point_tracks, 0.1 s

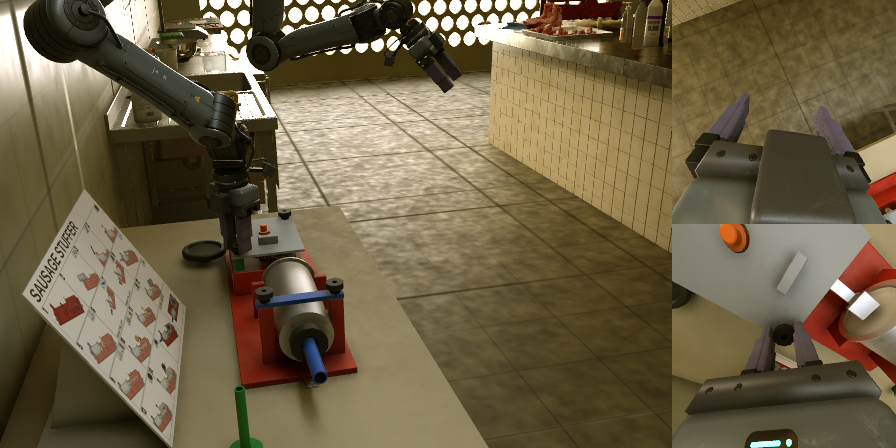R -193 39 1347, 4 93 37, 81 19 -55, 29. L 279 -351 1667, 65 75 13, -34 45 -83, 94. Base. Camera 643, -4 -93 -37
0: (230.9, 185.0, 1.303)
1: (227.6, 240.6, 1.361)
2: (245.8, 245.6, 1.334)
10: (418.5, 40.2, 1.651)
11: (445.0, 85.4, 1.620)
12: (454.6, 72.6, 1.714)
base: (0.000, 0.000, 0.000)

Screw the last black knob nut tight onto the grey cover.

0: (231.0, 185.1, 1.303)
1: (229.9, 241.3, 1.357)
2: (243.6, 244.9, 1.337)
10: (418.6, 40.1, 1.651)
11: (445.1, 85.2, 1.619)
12: (454.7, 72.4, 1.714)
